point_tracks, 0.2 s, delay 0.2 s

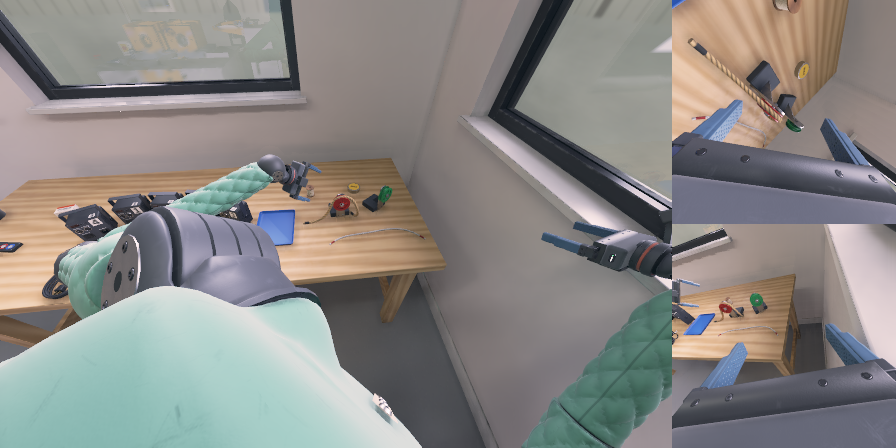R 572 20 559, -33 -34 88, 94 -22 27, 110. L -94 -153 887, 53 10 84, 38 -91 -13, 110. Camera 759, 0 -68 -73
0: (637.3, 253.0, 0.453)
1: (546.3, 237.2, 0.541)
2: (581.0, 225.1, 0.576)
10: (289.9, 175.8, 0.786)
11: (317.2, 168.8, 0.878)
12: (305.1, 199.5, 0.895)

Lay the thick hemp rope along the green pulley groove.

0: (637.2, 253.1, 0.453)
1: (546.3, 237.3, 0.542)
2: (581.0, 225.2, 0.576)
10: (293.9, 179.7, 0.796)
11: (325.5, 177.5, 0.875)
12: (302.9, 198.2, 0.921)
